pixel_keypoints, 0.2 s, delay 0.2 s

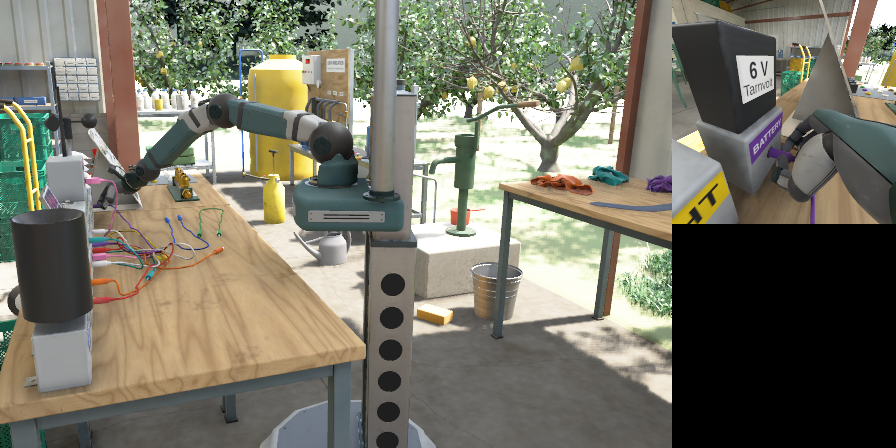R -771 -51 1937, -62 79 -2, -43 -32 84, 0, tips 17 37 106, 18 59 109, 6 45 63. Base. Camera 482, 1 -97 -25

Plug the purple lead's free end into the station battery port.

R286432500264477498263473502t500497500i500503500m500500500 B500500502
